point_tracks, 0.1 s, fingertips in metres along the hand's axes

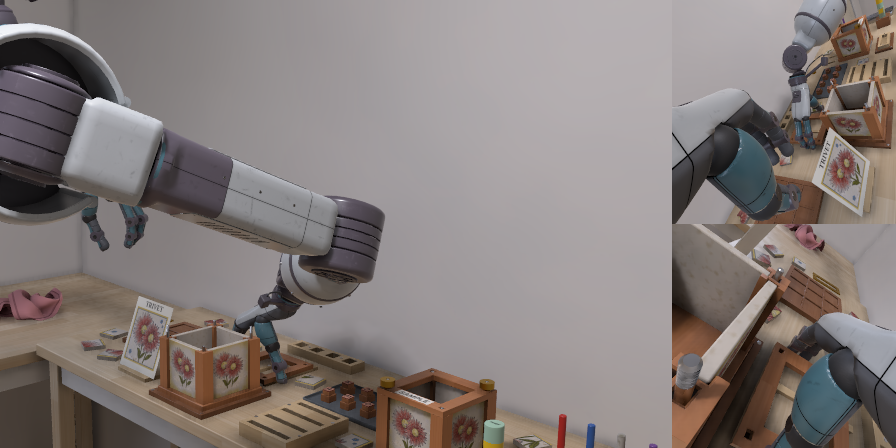R -169 303 1834, -2 98 18, -71 -14 69, 119, tips 21 -22 148, 30 136 150, 6 136 151. L -469 35 1859, 16 97 17, -98 14 10, 36, tips 22 -30 153, 34 -86 155, 9 -86 154. Base. Camera 652, 2 -98 -18
0: (255.1, 311.9, 1.812)
1: (277.0, 375.3, 1.787)
2: (234.2, 358.5, 1.882)
3 thumb: (0.021, -0.022, 0.148)
4 index: (0.030, 0.136, 0.150)
5 middle: (0.006, 0.136, 0.151)
10: (104.4, 184.3, 1.838)
11: (103.1, 241.1, 1.862)
12: (128.2, 237.5, 1.856)
13 thumb: (0.022, -0.030, 0.153)
14 index: (0.034, -0.086, 0.155)
15 middle: (0.009, -0.086, 0.154)
base: (0.000, 0.000, 0.000)

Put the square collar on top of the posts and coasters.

0: (255.1, 312.2, 1.813)
1: (277.0, 375.6, 1.787)
2: (234.2, 358.8, 1.882)
3 thumb: (0.021, -0.006, 0.151)
4 index: (0.030, 0.127, 0.152)
5 middle: (0.006, 0.133, 0.150)
10: (104.6, 184.2, 1.838)
11: (103.2, 241.0, 1.862)
12: (128.5, 237.4, 1.856)
